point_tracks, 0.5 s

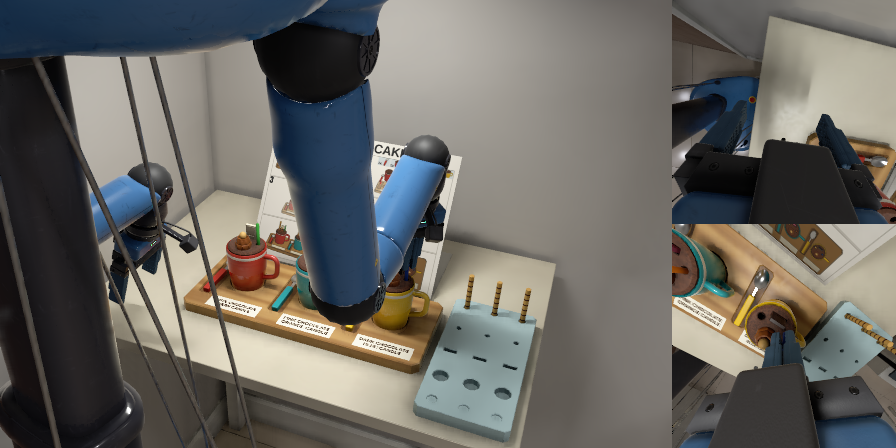R 131 67 1242, -8 79 61, 92 -19 36, 6. L -377 106 1258, -29 77 57, 34 -47 81, 94. Base. Camera 843, 3 -86 -51
0: (415.9, 207.1, 1.168)
1: (399.9, 260.6, 1.238)
2: (412.2, 257.7, 1.247)
10: (141.1, 230.6, 1.190)
11: (150.3, 264.0, 1.304)
12: (114.4, 296.7, 1.212)
base: (0.000, 0.000, 0.000)

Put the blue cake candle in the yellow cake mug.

0: (416.0, 207.2, 1.169)
1: (395.9, 261.7, 1.235)
2: (416.3, 256.9, 1.250)
10: (141.2, 230.6, 1.190)
11: (150.3, 263.9, 1.304)
12: (114.5, 296.7, 1.212)
